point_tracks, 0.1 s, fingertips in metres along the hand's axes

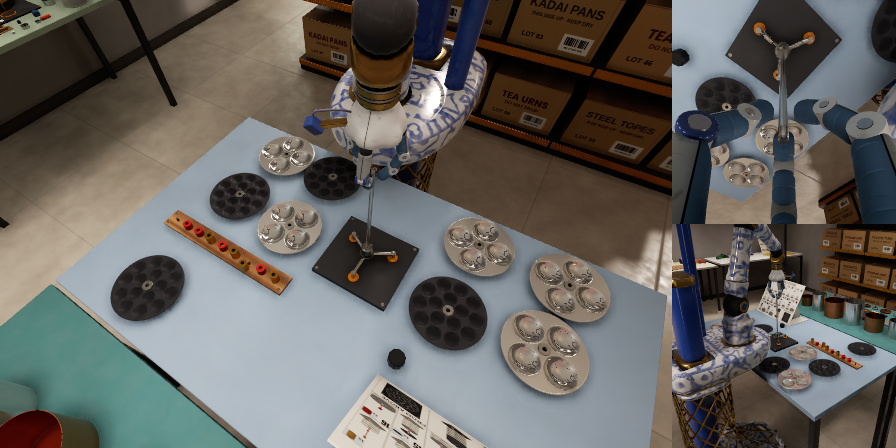R 60 -84 593, 3 57 82, 39 -76 51, 20, tips 0 -18 147, 15 9 146, -16 9 146. Base. Camera 1515, -3 -58 -82
0: (375.3, 114.7, 0.495)
1: (366.7, 181.5, 0.583)
2: (374.7, 165.2, 0.603)
3 thumb: (0.000, -0.018, 0.147)
4 index: (0.015, 0.009, 0.146)
5 middle: (-0.016, 0.009, 0.146)
base: (0.000, 0.000, 0.000)

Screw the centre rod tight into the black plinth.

0: (376.9, 114.7, 0.495)
1: (368.4, 179.6, 0.586)
2: (375.7, 167.0, 0.601)
3 thumb: (0.000, -0.013, 0.147)
4 index: (0.011, 0.007, 0.146)
5 middle: (-0.013, 0.007, 0.146)
